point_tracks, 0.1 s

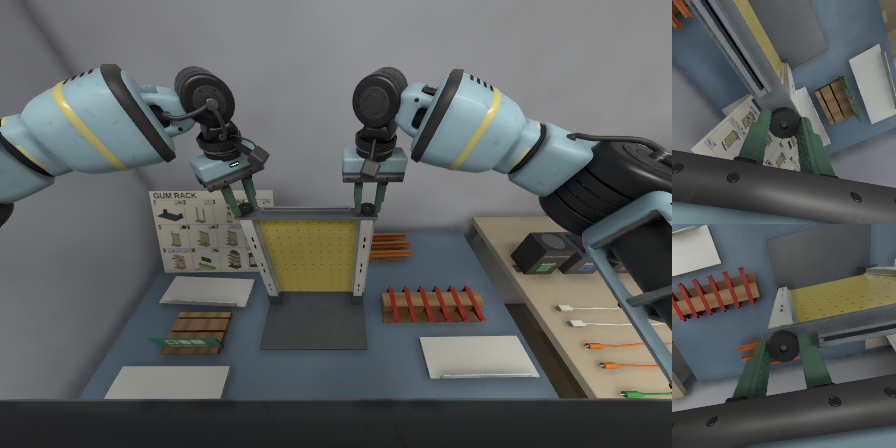R 68 -39 479, 0 72 69, -100 1 -1, 31. L -196 -39 478, 0 72 69, -68 50 -53, 29. Base. Head 0 43. Camera 709, 0 -73 -69
0: (373.1, 152.0, 0.396)
1: (378.5, 204.8, 0.479)
2: (354.8, 205.1, 0.478)
10: (224.0, 151.7, 0.395)
11: (232.6, 210.2, 0.465)
12: (253.1, 199.6, 0.491)
base: (0.000, 0.000, 0.000)
head: (-0.001, 0.758)

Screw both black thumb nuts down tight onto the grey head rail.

0: (373.0, 151.9, 0.396)
1: (371.1, 206.2, 0.475)
2: (362.1, 203.6, 0.482)
10: (223.8, 151.6, 0.395)
11: (238.1, 205.8, 0.475)
12: (248.1, 203.6, 0.480)
